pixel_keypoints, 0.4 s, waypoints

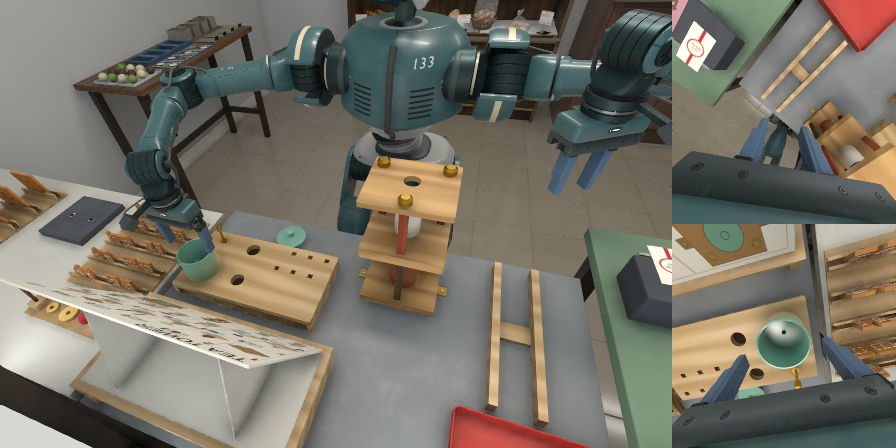R -340 41 793, 8 72 69, -94 -18 29, 102. L 379 -66 551, 8 72 69, -98 18 -8, 41. Base. Camera 1418, -7 -72 -69

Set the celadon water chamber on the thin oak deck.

R343495551383556549342540545 L767333500715443500750433500 B500500500
